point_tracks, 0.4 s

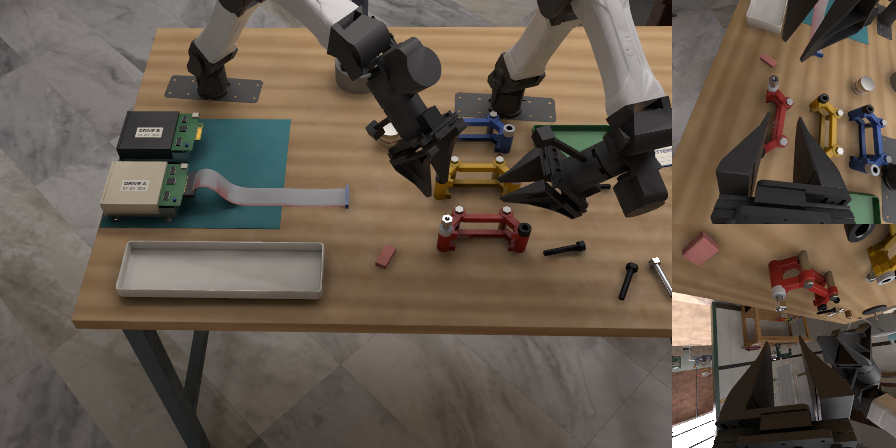R 155 -64 1130, 56 81 19, 70 -58 42, 38. L 270 -58 1130, -72 38 58, 2 -82 57, 36. Camera 1007, -3 -61 -80
0: (391.7, 119.5, 1.108)
1: (421.1, 192.8, 1.118)
2: (444.3, 172.5, 1.142)
10: (574.2, 152.9, 1.061)
11: (503.2, 172.5, 1.146)
12: (507.3, 200.4, 1.114)

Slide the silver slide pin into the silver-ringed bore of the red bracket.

0: (391.1, 117.3, 1.106)
1: (420.6, 190.7, 1.116)
2: (443.9, 170.5, 1.140)
10: (574.2, 153.2, 1.061)
11: (503.0, 172.6, 1.146)
12: (507.2, 200.5, 1.115)
